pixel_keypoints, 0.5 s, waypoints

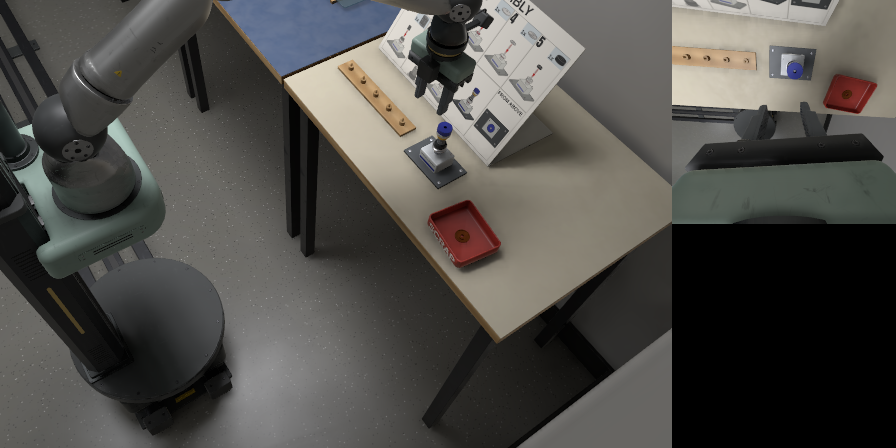R 178 -233 1141, -5 53 84, 68 64 -36, 46. Base. Camera 1030, 5 -53 -84

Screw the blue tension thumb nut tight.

done
